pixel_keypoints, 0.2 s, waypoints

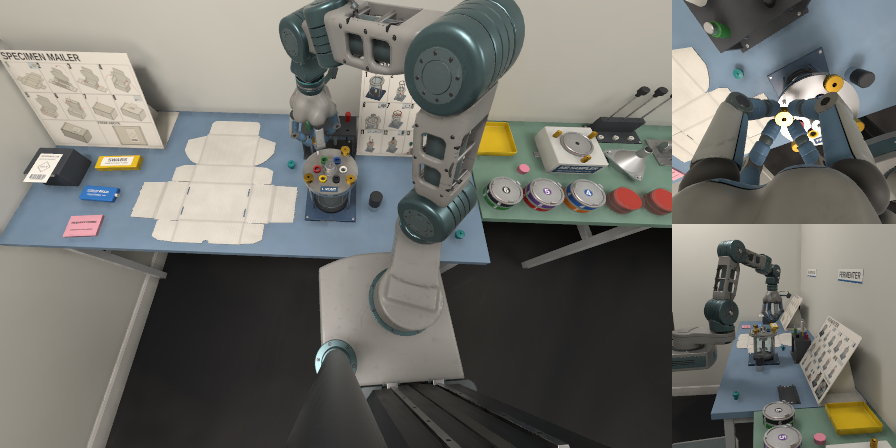R -54 -231 677, 0 40 92, 28 88 -38, 21, tips 0 -20 156, 20 0 156, 0 20 156, -19 0 156. Base. Camera 757, 0 -40 -92

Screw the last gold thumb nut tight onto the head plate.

R476320510478370503481380513t500507497i487499494m500488494r511499495 B500500500
